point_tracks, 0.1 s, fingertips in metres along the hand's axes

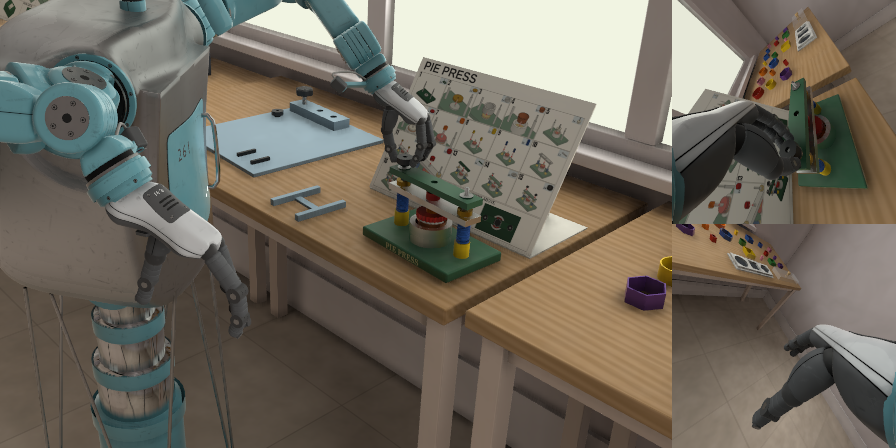R -151 86 843, -2 90 44, 92 19 -35, 96, tips 15 -12 123, 21 106 124, 4 106 125. L 129 -124 1501, 0 90 44, -91 -17 37, 23, tips 15 -26 124, 24 -65 125, 6 -65 125. Base. Camera 710, 1 -90 -44
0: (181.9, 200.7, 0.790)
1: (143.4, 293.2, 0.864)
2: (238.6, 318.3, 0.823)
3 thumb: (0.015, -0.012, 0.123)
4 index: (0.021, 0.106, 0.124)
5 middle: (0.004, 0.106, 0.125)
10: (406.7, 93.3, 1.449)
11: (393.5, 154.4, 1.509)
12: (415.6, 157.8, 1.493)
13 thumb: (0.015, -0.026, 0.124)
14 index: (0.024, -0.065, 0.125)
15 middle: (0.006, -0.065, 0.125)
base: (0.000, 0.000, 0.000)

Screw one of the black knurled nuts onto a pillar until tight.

0: (181.7, 200.7, 0.790)
1: (143.1, 293.2, 0.863)
2: (238.3, 318.3, 0.823)
10: (406.6, 93.0, 1.450)
11: (397.8, 154.2, 1.510)
12: (410.2, 157.8, 1.493)
13 thumb: (0.016, -0.042, 0.120)
14 index: (0.023, -0.057, 0.122)
15 middle: (0.006, -0.057, 0.122)
